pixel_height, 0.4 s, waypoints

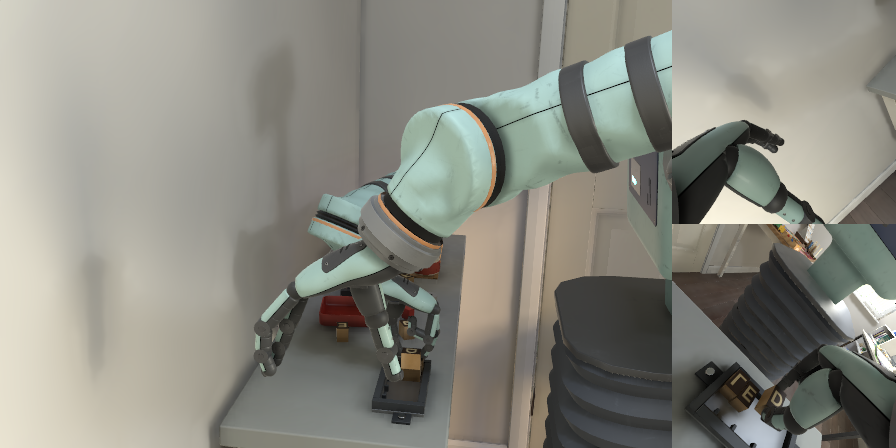R 107 454 930, 0 100 0, 98 0 -19, 13, tips 12 20 104, 13 53 105, 6 38 53. L -2 280 549, 0 100 0, 98 0 -20, 81, tips 13 10 103, 18 -89 104, 3 -90 105. Base. Camera 513, 0 28 96, 100 0 0

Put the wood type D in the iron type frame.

R412350057500501501487t501513497i502488496m500500500 L331362233500500500500 B500500500
